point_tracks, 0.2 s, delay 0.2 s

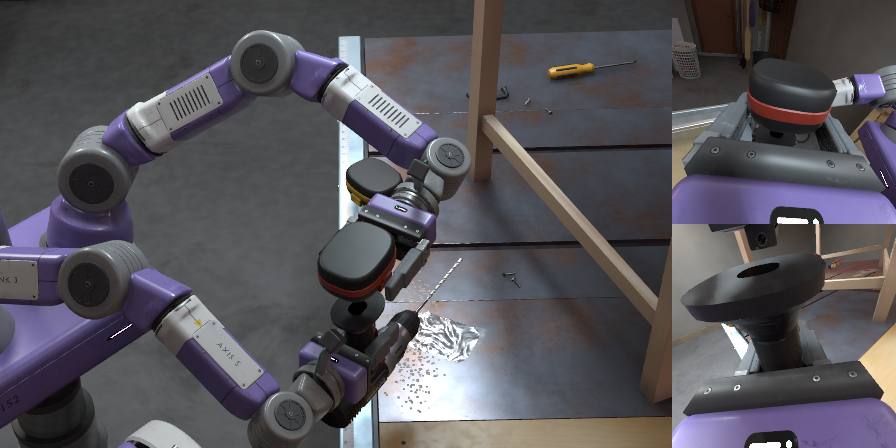R 57 145 1550, 57 -50 65, 82 35 -45, 39. L 32 66 1445, -53 64 -55, -84 -34 41, 86. Camera 2155, -3 -76 -64
0: (326.1, 377.0, 1.472)
1: (358.2, 318.3, 1.563)
2: (393.5, 335.0, 1.536)
10: (405.1, 214.9, 1.512)
11: (325.5, 259.1, 1.467)
12: (394.7, 288.4, 1.423)

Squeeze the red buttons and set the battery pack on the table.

0: (325.2, 375.3, 1.471)
1: (360.3, 318.0, 1.560)
2: (389.6, 331.8, 1.538)
10: (397.5, 190.4, 1.587)
11: (338.8, 248.4, 1.534)
12: (405.4, 265.8, 1.513)
